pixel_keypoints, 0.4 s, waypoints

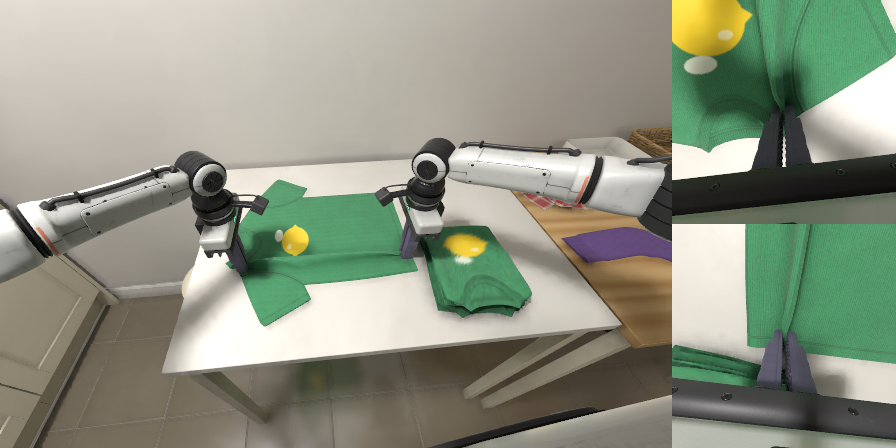R 169 67 653, 0 68 73, -9 -73 68, 6. L -218 95 627, 0 68 73, 9 73 -68, 5. Base. Head -12 47. Camera 537, 0 -68 -73

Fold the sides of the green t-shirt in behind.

R579489504570546506568536499 L390509504405566506406556499 B500500500 E500500
